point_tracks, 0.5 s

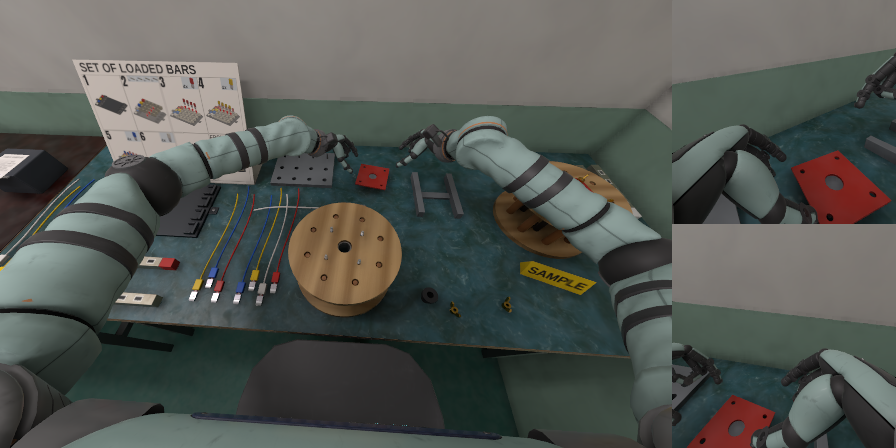R 169 -179 580, -62 28 73, 26 -81 53, 37, tips 13 5 105, 13 73 106, 5 37 62. L 48 -179 639, 63 56 54, -26 80 -53, 38, tips 13 -5 104, 13 -74 105, 5 -37 63. Base. Head 3 49. Camera 498, -1 -55 -83
0: (445.8, 125.9, 0.492)
1: (399.2, 161.0, 0.565)
2: (401.6, 146.8, 0.596)
3: (0.013, 0.005, 0.105)
4: (0.013, 0.073, 0.106)
5: (0.005, 0.037, 0.062)
10: (324.4, 127.0, 0.575)
11: (349.5, 167.2, 0.624)
12: (354.1, 153.9, 0.655)
13: (0.013, -0.005, 0.104)
14: (0.013, -0.074, 0.105)
15: (0.005, -0.037, 0.063)
base: (0.000, 0.000, 0.000)
head: (0.052, 0.848)

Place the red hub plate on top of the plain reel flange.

0: (437.2, 145.5, 0.535)
1: (394.8, 175.8, 0.607)
2: (397.3, 161.8, 0.638)
3: (0.012, 0.005, 0.105)
10: (324.5, 127.7, 0.578)
11: (349.5, 167.7, 0.626)
12: (354.1, 154.4, 0.657)
13: (0.012, -0.005, 0.104)
